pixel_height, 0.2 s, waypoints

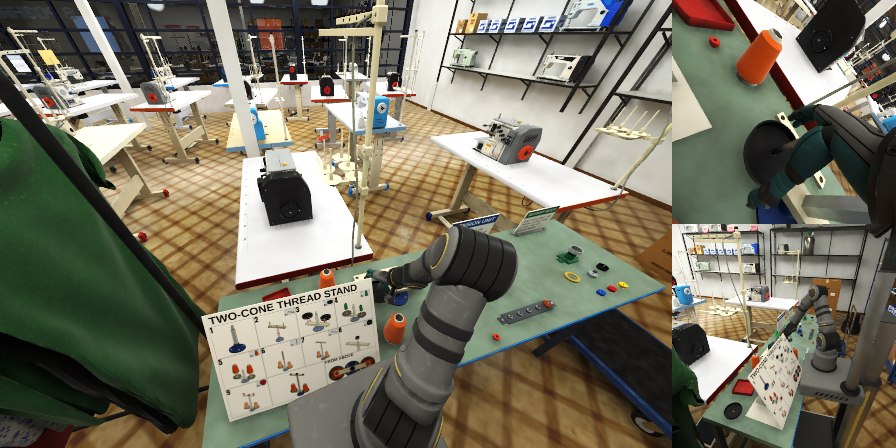R 147 691 459, 0 100 -1, -56 1 83, 81, tips 13 -19 98, 18 98 99, 3 98 101. Base. Camera 763, 0 64 77, 100 0 0

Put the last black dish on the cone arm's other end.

R379275151501500500500t500499500i500500500m500500500 B500500500
